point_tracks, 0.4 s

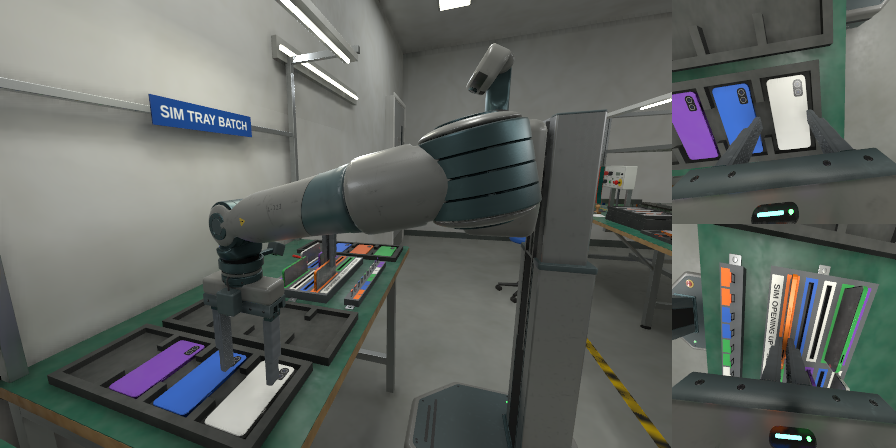R -21 129 996, 1 98 19, -93 -7 36, 8. L -151 250 519, 0 98 20, 93 7 -35, 84. Base. Camera 1193, -2 -98 -19
0: (328.2, 226.4, 0.973)
1: (332.5, 262.1, 0.991)
2: (324.7, 261.2, 1.002)
10: (243.6, 303.1, 0.495)
11: (273.8, 374.5, 0.501)
12: (224.2, 360.0, 0.538)
base: (0.000, 0.000, 0.000)

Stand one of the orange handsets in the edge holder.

0: (327.2, 228.7, 0.976)
1: (330.9, 264.2, 0.995)
2: (325.4, 263.6, 1.002)
10: (243.6, 311.9, 0.495)
11: (273.2, 383.5, 0.501)
12: (223.7, 368.1, 0.537)
